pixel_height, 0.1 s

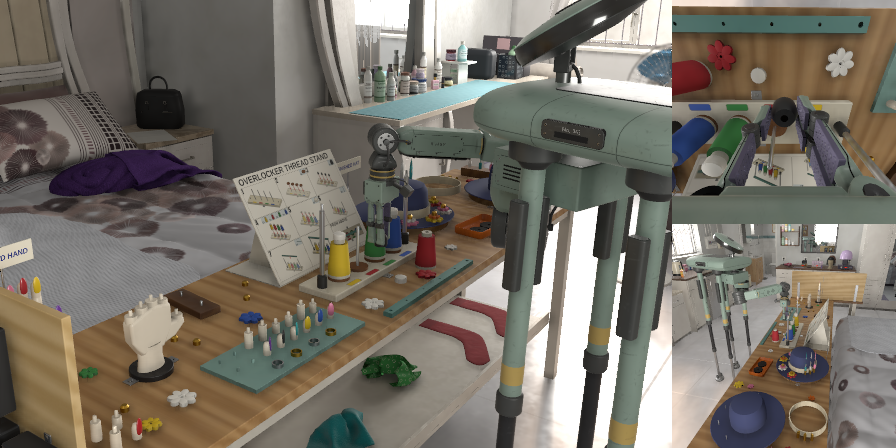R 115 646 1823, 0 100 -1, -59 0 -81, 31. Base. Camera 786, 0 32 95, 100 0 0

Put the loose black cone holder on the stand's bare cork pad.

R373216175500500500496 B500500500
